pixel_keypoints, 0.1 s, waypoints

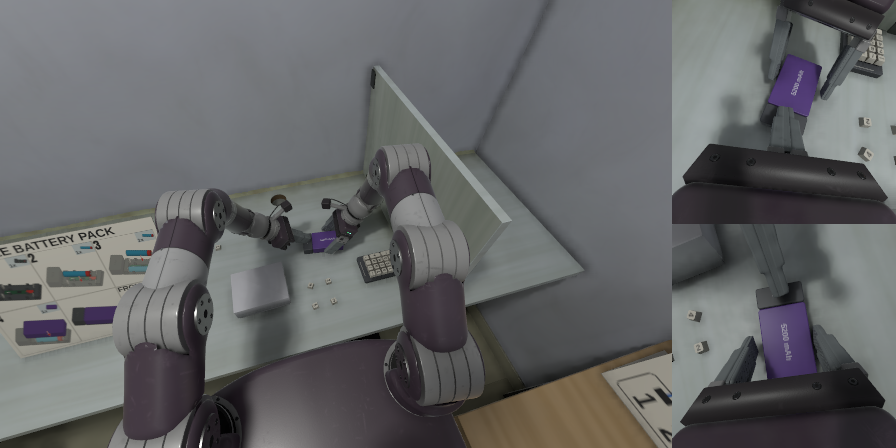R -26 49 896, -54 57 62, -13 -79 60, 78. L -100 46 883, 68 24 70, 33 75 -58, 0. Base. Camera 768, 0 -61 -79

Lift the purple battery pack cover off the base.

R512489502493540503490503502 L438511510469527510467520510 B500500500
